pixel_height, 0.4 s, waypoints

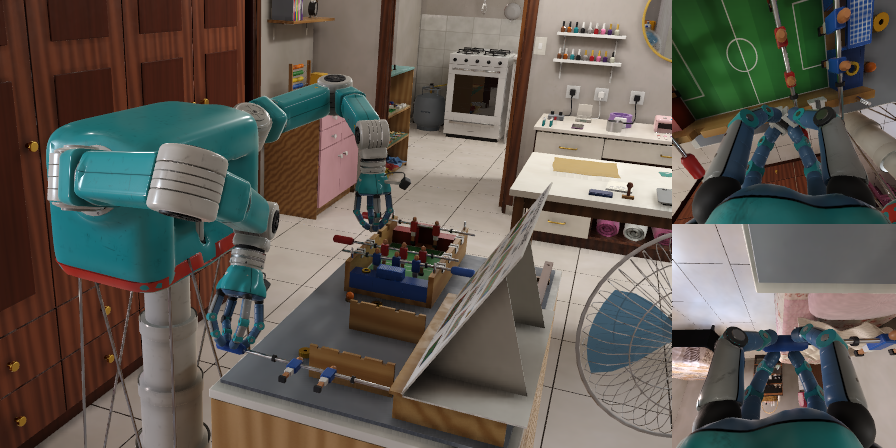R -153 579 1033, -14 85 -50, 45 -40 -80, 21, tips 0 -19 121, 20 0 123, 0 16 123, -15 0 122. L 113 543 1553, 7 99 -11, 16 -12 -98, 15, tips 0 15 123, 13 0 123, 0 -14 123, -14 0 123. Base. Camera 675, 1 33 94, 100 -4 0

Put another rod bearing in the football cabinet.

R230340097500500500485t500523486i463500472m500464471r533500473 L376215128498498498485t500496498i492500496m500507496r506500497 B500500500
